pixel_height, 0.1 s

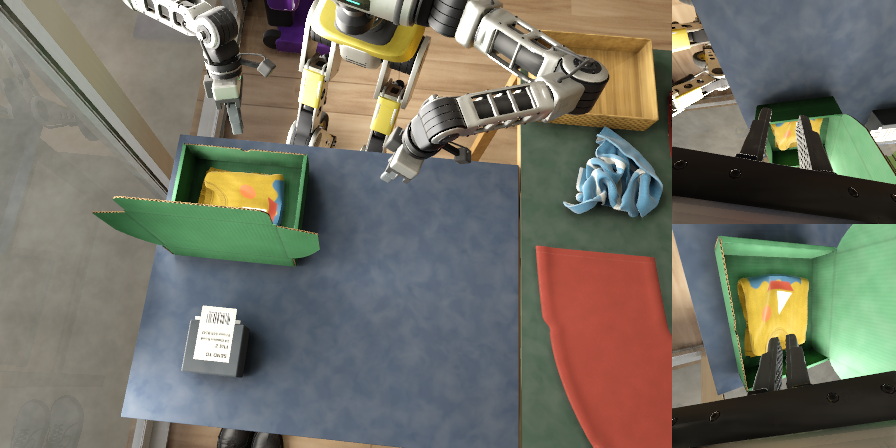R -210 982 517, 5 86 -50, 9 -50 -86, 7. L 105 950 407, -30 95 1, -42 -12 -90, 29. Base. Camera 1220, 0 96 29, 100 0 0

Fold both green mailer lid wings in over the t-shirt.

R221123252499510499502 L384175290504493505500 B500500500
